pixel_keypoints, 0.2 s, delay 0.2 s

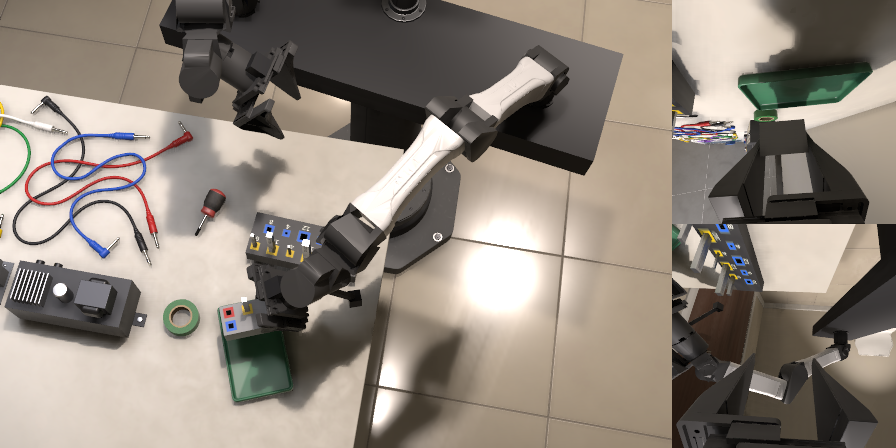R -82 -177 1382, 79 47 40, 32 -87 37, 75. L -119 151 1420, -78 40 49, 22 90 -37, 50. Camera 1461, 0 -37 -93

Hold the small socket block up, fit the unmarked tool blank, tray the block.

R387277500439372500459301500 L480604514429667515422618512
